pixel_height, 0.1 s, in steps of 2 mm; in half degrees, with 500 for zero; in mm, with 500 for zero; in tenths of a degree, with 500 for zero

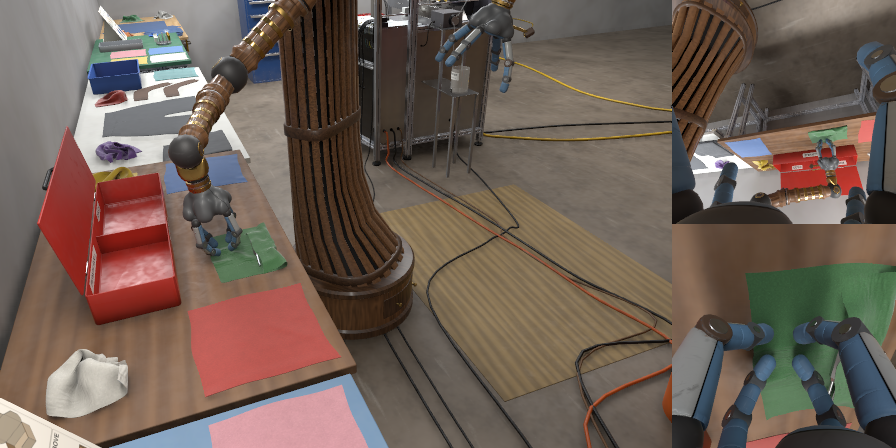R -334 727 1144, 15 99 6, 90 -11 -43, 38, tips 0 -30 178, 28 0 178, 0 28 178, -28 0 178. L 373 358 1444, -34 94 -1, 69 25 -68, 195, tips 0 110 179, 146 0 157, 0 -110 179, -146 0 157. Base. Camera 1599, -2 51 86, 100 3 0

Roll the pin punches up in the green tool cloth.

R221244435500500500481t500509496i486500493m500485493r515500493 L470070620t500500500i500500501
